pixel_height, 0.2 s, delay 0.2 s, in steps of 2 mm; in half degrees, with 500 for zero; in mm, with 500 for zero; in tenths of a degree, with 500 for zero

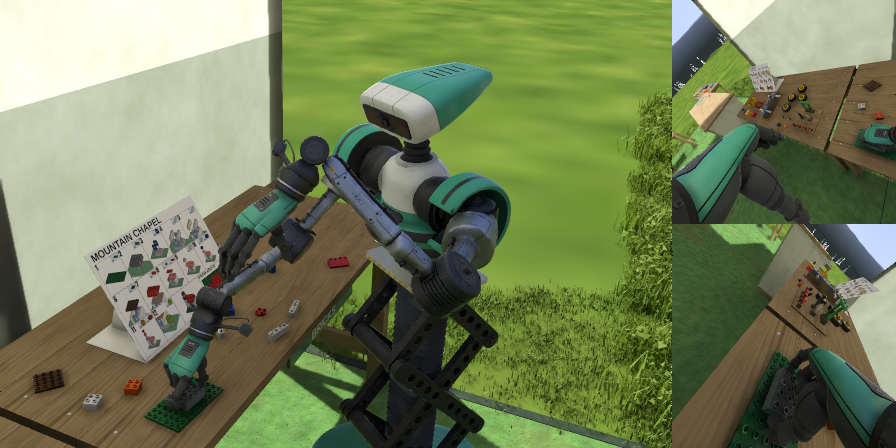R -300 990 1157, -6 100 1, -47 -2 -88, 39, tips 15 10 117, 15 83 117, 6 45 63, -10 42 56, -22 42 51. L -124 559 1010, 0 100 0, 87 0 50, 96, tips 15 12 123, 21 -106 124, 4 -106 125, -13 -107 122, -28 -104 102. Base. Camera 1798, 1 43 90, 100 -3 0

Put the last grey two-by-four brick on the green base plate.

R189398401500500500485t501512499i501489498m500500500r500500500l500500500 L256261619 B500500500
